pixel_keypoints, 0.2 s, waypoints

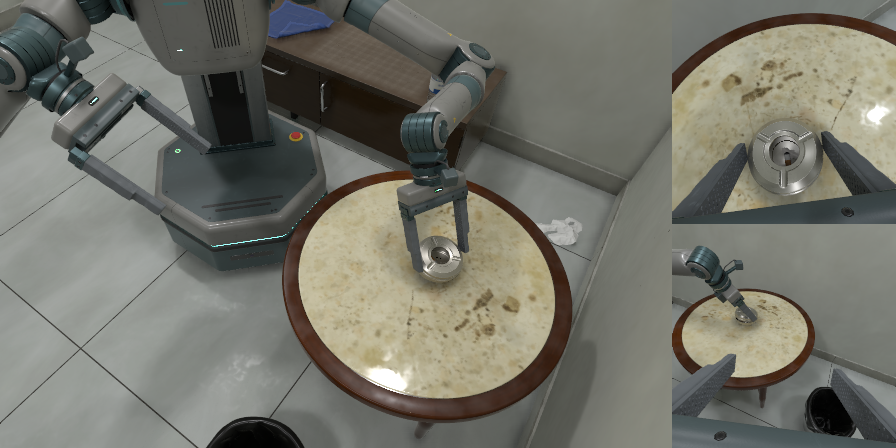R -243 -78 712, 75 58 32, -32 74 -60, 128. L 214 64 934, 21 89 40, -90 34 -27, 100. Camera 1319, 0 -62 -78

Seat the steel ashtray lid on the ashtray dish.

R275350500367379500318475500 L591464519579559508623531505
